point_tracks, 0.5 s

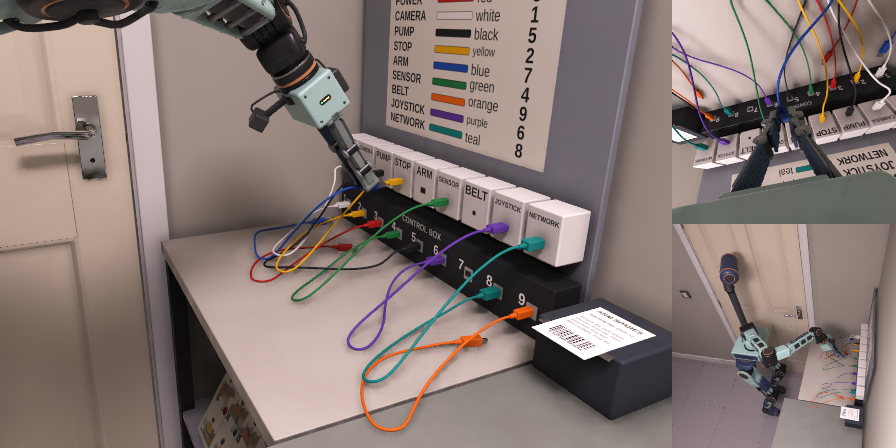R 41 -77 893, 50 69 52, -45 -30 84, 15. Base. Camera 405, 1 -94 -33
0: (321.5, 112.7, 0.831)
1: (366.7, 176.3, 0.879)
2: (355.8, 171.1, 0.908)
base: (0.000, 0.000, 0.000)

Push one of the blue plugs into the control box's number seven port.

0: (347.1, 131.0, 0.737)
1: (393.4, 199.9, 0.791)
2: (385.8, 196.1, 0.807)
